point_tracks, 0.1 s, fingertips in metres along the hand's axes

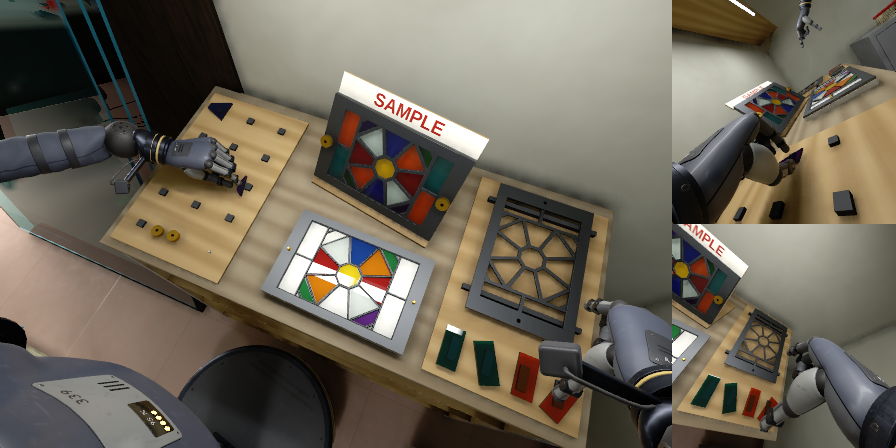R 289 147 429, 3 42 91, 54 -77 34, 72, tips 15 -12 123, 15 106 124, 6 44 74, -10 40 66, -21 39 60. L -228 -91 787, 60 41 69, -79 16 59, 4, tips 15 -33 124, 16 -60 125, 6 -43 74, -10 -41 66, -22 -39 59. Base. Camera 708, -3 -42 -91
0: (656.4, 331.3, 0.321)
1: (565.0, 381.5, 0.414)
2: (589.0, 313.3, 0.445)
3 thumb: (0.015, -0.012, 0.123)
4 index: (0.015, 0.106, 0.124)
5 middle: (0.006, 0.044, 0.074)
6 ring: (-0.010, 0.040, 0.066)
7 little: (-0.021, 0.039, 0.060)
10: (182.1, 151.1, 0.705)
11: (227.6, 182.4, 0.794)
12: (234.3, 180.0, 0.780)
13 thumb: (0.015, -0.033, 0.124)
14 index: (0.016, -0.060, 0.125)
15 middle: (0.006, -0.043, 0.074)
16 ring: (-0.010, -0.041, 0.066)
17 little: (-0.022, -0.039, 0.059)
base: (0.000, 0.000, 0.000)

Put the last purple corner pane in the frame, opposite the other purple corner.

0: (656.8, 331.6, 0.320)
1: (565.4, 381.8, 0.413)
2: (589.3, 313.6, 0.445)
4 index: (0.016, 0.106, 0.124)
6 ring: (-0.010, 0.041, 0.066)
10: (182.1, 151.3, 0.705)
11: (227.5, 182.5, 0.794)
12: (234.3, 180.0, 0.781)
14 index: (0.016, -0.061, 0.125)
17 little: (-0.021, -0.039, 0.059)
